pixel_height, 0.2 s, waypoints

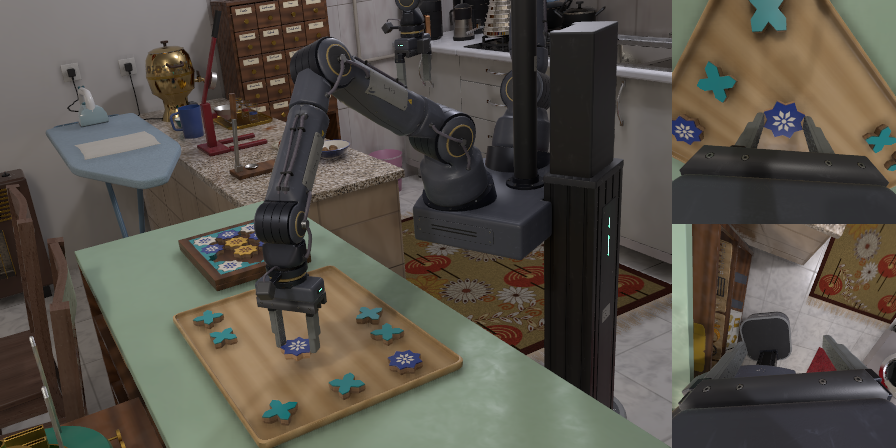R 181 377 1986, 0 100 0, 64 0 77, 110. L -136 635 1078, 0 100 0, -91 0 41, 56. Base. Camera 694, -4 36 93, 99 11 0

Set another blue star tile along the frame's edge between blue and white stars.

R414080317500500500500 L278313074500500500497 B500500499
